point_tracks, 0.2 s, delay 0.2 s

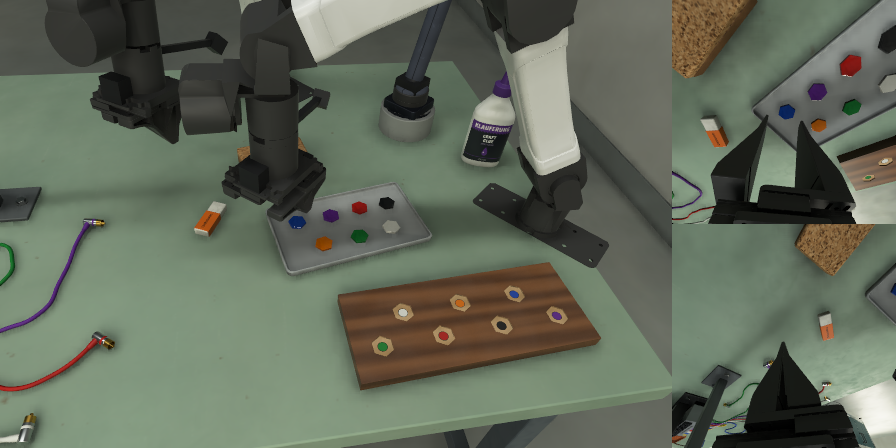R -233 -127 653, -11 77 62, 91 33 -26, 0. L -57 -35 646, -6 70 71, 85 41 -33, 40. Camera 492, 4 -69 -72
0: (162.1, 50.3, 0.578)
1: (167.4, 132.7, 0.655)
2: (178.7, 136.7, 0.650)
10: (294.6, 126.6, 0.561)
11: (312.2, 206.6, 0.636)
12: (277.6, 190.1, 0.656)

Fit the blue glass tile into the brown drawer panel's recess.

0: (162.0, 50.2, 0.578)
1: (167.3, 132.7, 0.655)
2: (178.7, 136.6, 0.650)
10: (297.4, 145.0, 0.577)
11: (315.1, 221.2, 0.652)
12: (281.3, 204.8, 0.672)
